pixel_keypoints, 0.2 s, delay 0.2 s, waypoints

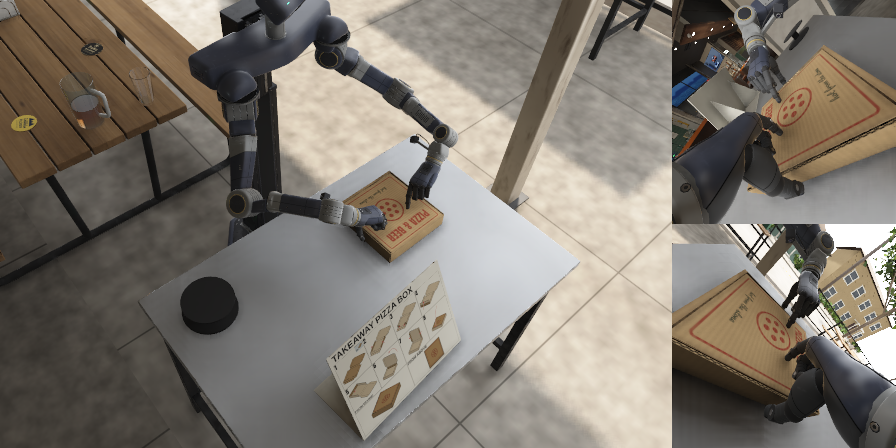R 123 19 1885, 26 62 74, 81 -55 18, 52, tips 15 1 124, 14 93 125, 6 44 74, -10 40 66, -21 39 60. L 275 -84 1974, -5 82 58, 62 -43 66, 55, tips 15 0 125, 15 -96 125, 7 -44 73, -10 -41 63, -21 -40 58. Base. Camera 2389, 4 -62 -79

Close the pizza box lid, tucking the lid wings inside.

R529466491529510492545494492t500501500i500498500m500500500r500500499l500501500 L584411492584451490575463494t501500500i501503500m500500501r500500501l500500501 B500500500
